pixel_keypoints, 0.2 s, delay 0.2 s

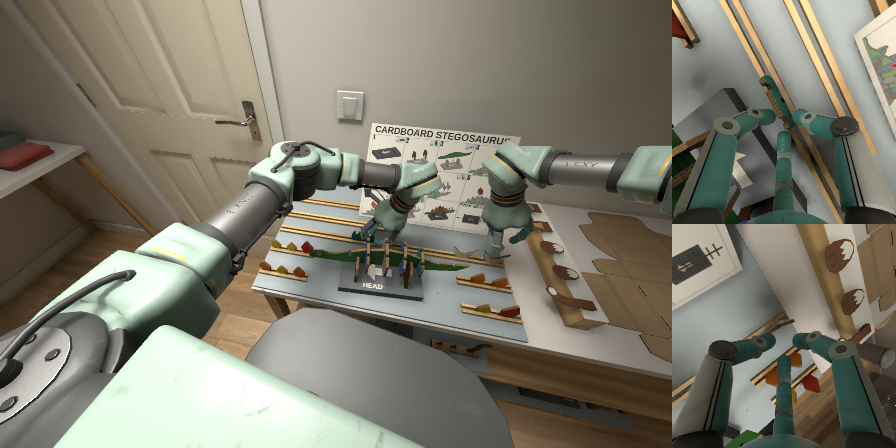R 438 42 587, 42 66 63, 27 57 -78, 23, tips 0 -20 146, 17 10 146, -17 10 146. L 110 38 680, -33 57 75, 20 -73 65, 24, tips 0 20 147, 17 -10 146, -17 -10 147. Base. Camera 585, 0 -66 -75

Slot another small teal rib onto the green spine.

R667473500659516495670528506t500499500i500500500m500500500 L555481502535510497533524506i500500500m500500500 B500500500
